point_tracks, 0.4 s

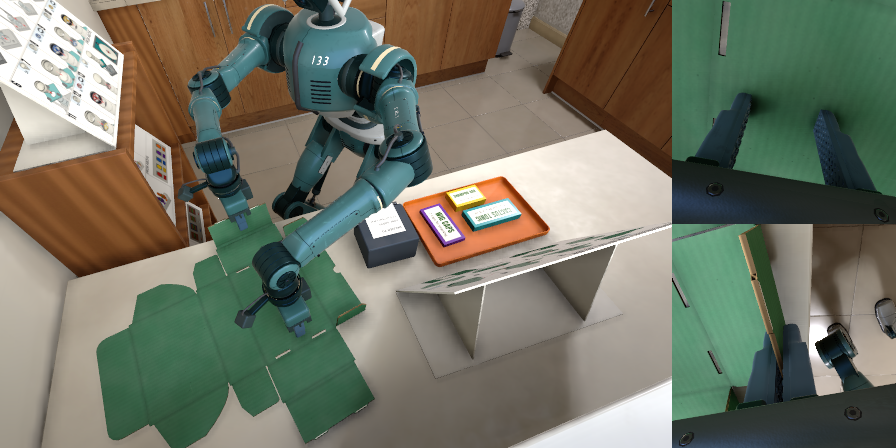R -226 -1 863, 6 63 77, -49 -65 57, 2. L -89 198 748, 4 63 78, -50 -66 56, 50. Base. Camera 717, -4 -63 -78
0: (226.0, 186.9, 0.770)
1: (242.3, 225.5, 0.856)
2: (239.1, 219.4, 0.869)
10: (283.4, 290.7, 0.655)
11: (285.2, 305.1, 0.768)
12: (299.9, 332.5, 0.728)
base: (0.000, 0.000, 0.000)

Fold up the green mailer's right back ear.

0: (221.4, 181.4, 0.784)
1: (237.4, 219.2, 0.872)
2: (234.5, 213.8, 0.883)
10: (266.7, 282.8, 0.654)
11: (268.8, 299.5, 0.765)
12: (282.9, 326.6, 0.726)
